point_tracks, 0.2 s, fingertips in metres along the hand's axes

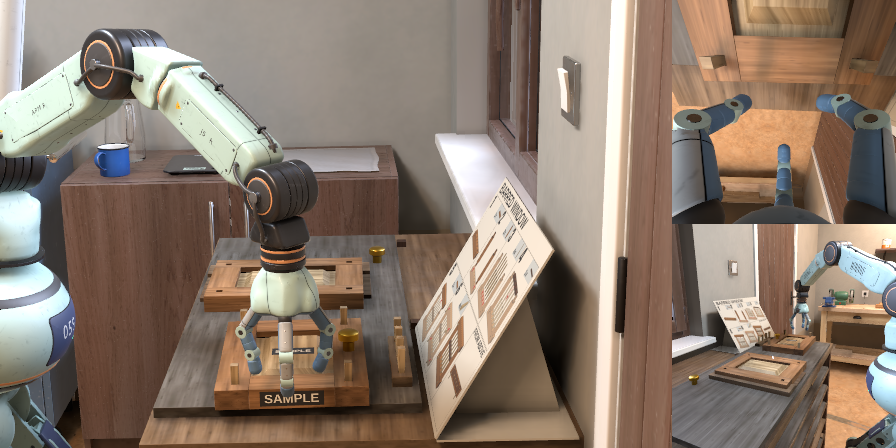R -66 199 1510, 2 96 27, 89 11 -45, 82, tips 0 -49 146, 42 25 146, -42 25 147. Base. Camera 672, -2 -97 -26
0: (283.2, 286.0, 1.477)
1: (254.1, 363.7, 1.533)
2: (319.5, 376.3, 1.487)
3 thumb: (0.000, -0.049, 0.146)
4 index: (0.042, 0.025, 0.146)
5 middle: (-0.042, 0.025, 0.147)
base: (0.000, 0.000, 0.000)

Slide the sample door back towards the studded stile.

0: (284.2, 308.0, 1.479)
1: (255.5, 385.2, 1.534)
2: (320.5, 398.5, 1.486)
4 index: (0.043, 0.025, 0.146)
